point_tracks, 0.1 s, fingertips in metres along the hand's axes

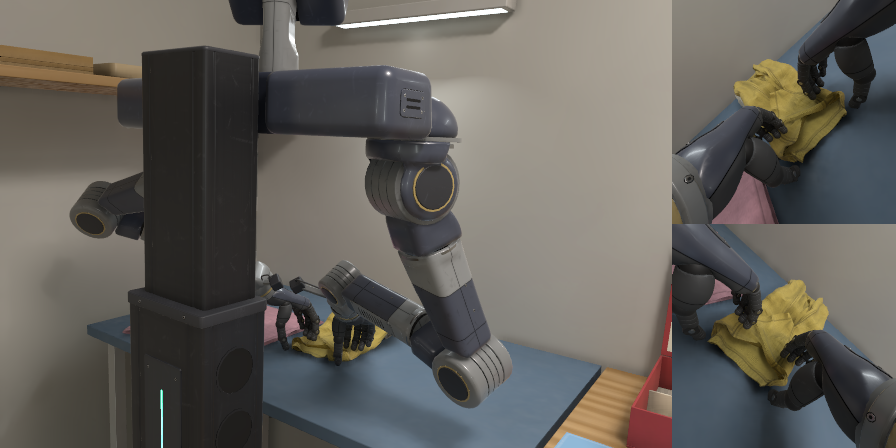R 17 275 1235, -9 95 31, 35 -26 90, 56, tips 15 11 124, 21 82 125, 4 82 125, -13 83 122, -28 85 110. L -84 263 1296, 12 98 15, -80 18 -57, 56, tips 15 -12 124, 21 -82 125, 4 -82 125, -13 -82 121, -28 -85 109. Base. Camera 484, 4 -99 -16
0: (348.4, 299.8, 1.199)
1: (337.0, 358.3, 1.201)
2: (348.7, 342.2, 1.269)
3 thumb: (0.015, 0.011, 0.124)
4 index: (0.021, 0.082, 0.125)
5 middle: (0.004, 0.082, 0.125)
6 ring: (-0.013, 0.083, 0.122)
7 little: (-0.028, 0.085, 0.110)
10: (291.5, 287.7, 1.277)
11: (284.1, 343.7, 1.274)
12: (311.9, 333.8, 1.317)
13 thumb: (0.015, -0.012, 0.124)
14 index: (0.021, -0.082, 0.125)
15 middle: (0.004, -0.082, 0.125)
16 ring: (-0.013, -0.082, 0.121)
17 little: (-0.028, -0.085, 0.109)
base: (0.000, 0.000, 0.000)

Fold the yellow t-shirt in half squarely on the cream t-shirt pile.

0: (348.4, 300.0, 1.199)
1: (337.0, 358.5, 1.201)
2: (348.7, 342.4, 1.270)
10: (291.9, 288.8, 1.278)
11: (284.4, 344.9, 1.275)
12: (312.3, 334.8, 1.318)
13 thumb: (0.015, -0.011, 0.124)
14 index: (0.021, -0.083, 0.125)
16 ring: (-0.012, -0.082, 0.121)
